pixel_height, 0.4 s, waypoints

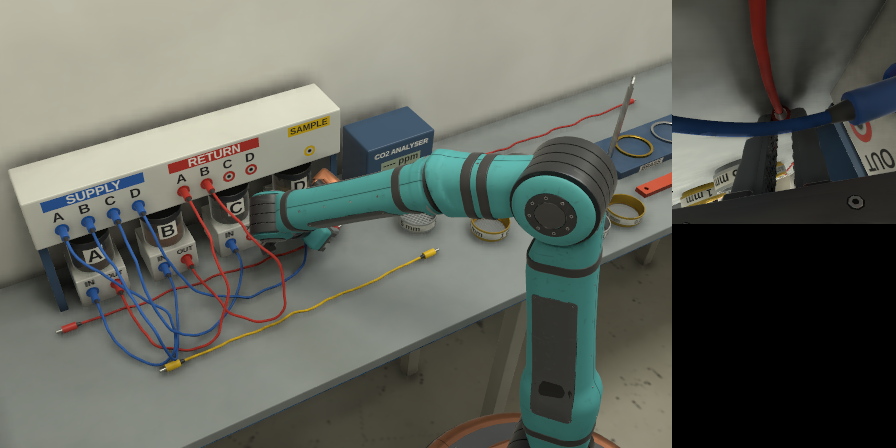R -8 1037 1139, 46 67 58, -66 -19 73, 12. Camera 1056, 0 67 74, 100 -1 0

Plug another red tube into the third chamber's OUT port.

R343211066500500500488
